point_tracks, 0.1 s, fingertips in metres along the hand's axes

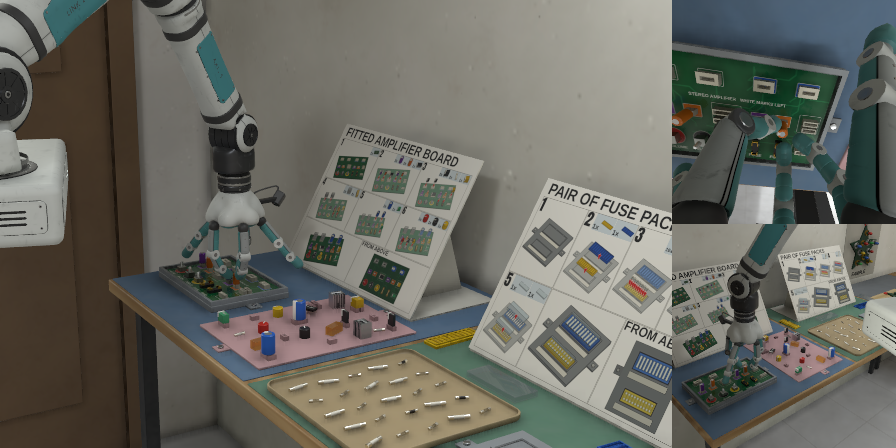R -180 82 1941, 0 96 27, -24 26 -93, 20, tips 0 -18 146, 106 -35 135, 11 14 146, -11 15 146, -110 -36 132. Base. Camera 650, 0 -96 -27
0: (234.1, 204.2, 1.909)
1: (239.3, 264.9, 1.960)
2: (232.0, 271.5, 1.922)
3 thumb: (0.000, -0.018, 0.146)
4 index: (0.106, -0.035, 0.135)
5 middle: (0.011, 0.014, 0.146)
6 ring: (-0.011, 0.015, 0.146)
7 little: (-0.110, -0.036, 0.132)
base: (0.000, 0.000, 0.000)

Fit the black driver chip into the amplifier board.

0: (242.6, 200.3, 1.893)
1: (246.6, 260.0, 1.952)
2: (241.3, 269.4, 1.900)
3 thumb: (0.000, -0.026, 0.147)
4 index: (0.113, -0.037, 0.129)
5 middle: (0.015, 0.020, 0.146)
6 ring: (-0.015, 0.020, 0.147)
7 little: (-0.112, -0.036, 0.129)
